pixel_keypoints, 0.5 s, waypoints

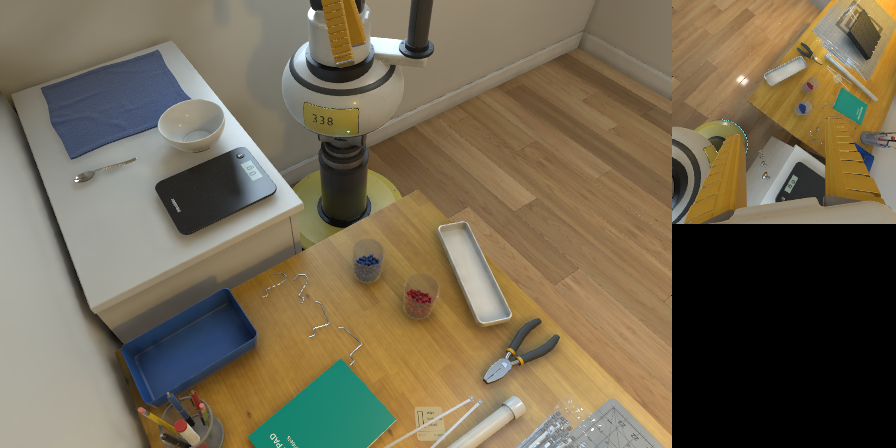R 30 -296 840, 29 82 49, -19 55 -81, 111. Camera 868, -2 -61 -79

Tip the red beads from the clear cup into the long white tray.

R497161502522254493513282512
